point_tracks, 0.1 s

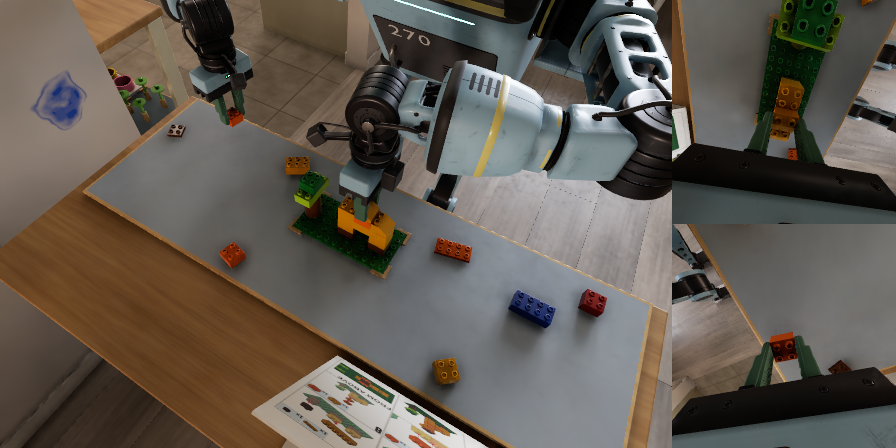R -221 -235 882, -1 56 83, -68 61 -42, 30. L 52 -30 687, -1 57 82, 51 -70 50, 30. Base. Camera 660, 1 -57 -82
0: (218.6, 62.8, 0.783)
1: (240.5, 106.7, 0.892)
2: (222.0, 118.4, 0.871)
10: (372.0, 153.1, 0.589)
11: (373.3, 194.5, 0.699)
12: (358.8, 215.1, 0.674)
base: (0.000, 0.000, 0.000)

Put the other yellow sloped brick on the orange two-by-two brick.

0: (218.3, 63.3, 0.782)
1: (234.7, 110.6, 0.886)
2: (227.3, 115.3, 0.878)
10: (372.0, 154.8, 0.591)
11: (368.9, 201.7, 0.694)
12: (363.2, 209.9, 0.684)
